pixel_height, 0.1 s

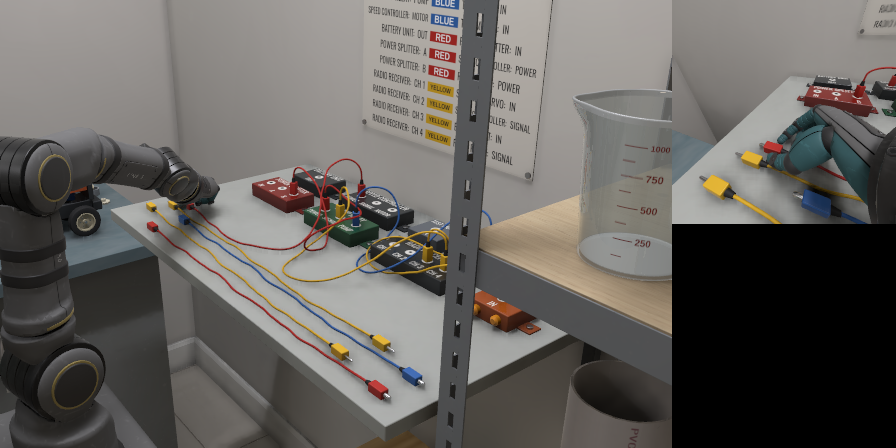R -273 500 1283, -43 71 56, 80 0 61, 9, tips 14 24 104, 13 55 105, 5 37 62. Base. Camera 511, 0 39 92, 100 0 0

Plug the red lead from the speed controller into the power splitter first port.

R190203010500501500495t499504500i500497500m500500500 B500500500
